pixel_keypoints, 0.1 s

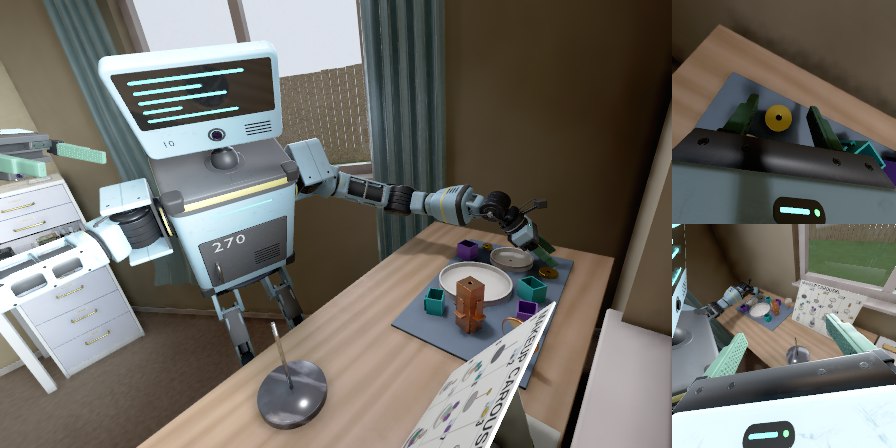R -416 -97 469, 98 18 9, 2 34 -94, 110. L 615 91 861, 73 68 -7, -46 42 -78, 68. Base. Camera 589, -14 -90 -40

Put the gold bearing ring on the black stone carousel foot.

R153382500 L678517515712571516709548515 B500500500
